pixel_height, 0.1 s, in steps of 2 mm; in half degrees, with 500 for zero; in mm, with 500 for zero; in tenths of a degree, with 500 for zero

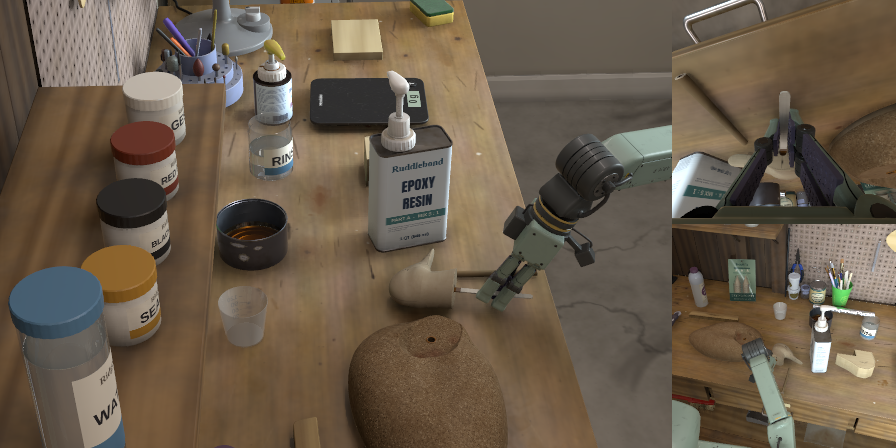R 230 1049 1262, -44 90 2, -20 -8 -98, 8. Base. Camera 1980, 0 59 81, 100 0 0

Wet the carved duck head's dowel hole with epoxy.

R492290467500500500492 B500500500
